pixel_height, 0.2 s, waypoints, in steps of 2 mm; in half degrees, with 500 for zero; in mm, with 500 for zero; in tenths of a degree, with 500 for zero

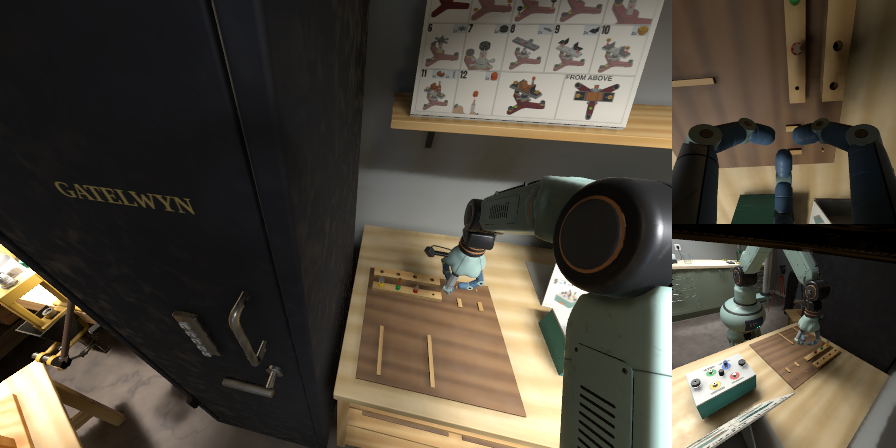R 332 599 429, 1 100 -1, 72 0 69, 21, tips 0 -19 132, 16 9 133, -16 9 133. Base. Camera 1567, 0 65 76, 100 0 0

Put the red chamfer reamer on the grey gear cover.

R435281479500500501500t500500500i500500500m500500500 B500500500
